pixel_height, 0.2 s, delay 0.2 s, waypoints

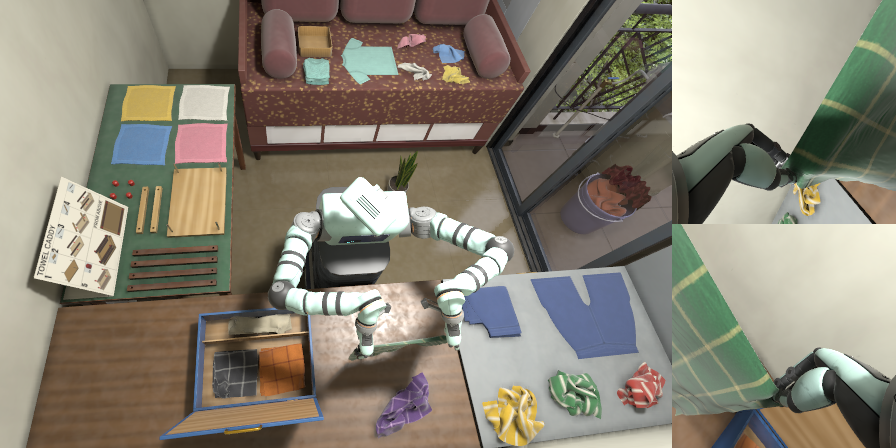R 190 1221 178, -19 98 -4, 13 -2 -99, 0, tips 12 39 103, 22 39 105, 2 39 106. L 489 1199 208, 36 93 -2, -6 4 100, 0, tips 9 -34 105, 18 -41 105, 4 -43 106. Base. Camera 1580, 8 89 45, 100 -9 0

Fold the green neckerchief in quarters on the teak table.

R360349362501497506501t502513494i494491496m503493497 L451340365504505502501t505480492i498512494m500507496 B501500501
